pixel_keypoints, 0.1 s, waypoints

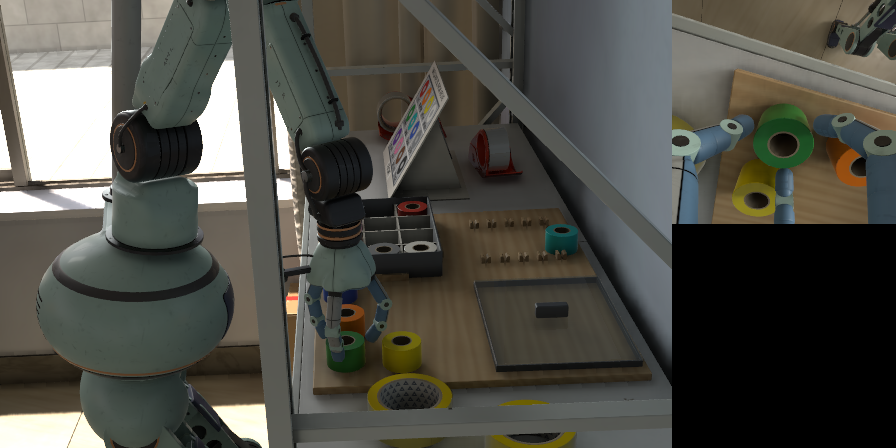R 12 159 1382, 5 92 39, 24 -39 89, 61, tips 0 -39 147, 33 19 147, -33 19 147. Base. Camera 736, -5 -92 -39

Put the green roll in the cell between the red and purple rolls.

R504551500503682508512652493t500505500i496498500m505497500 B500500500
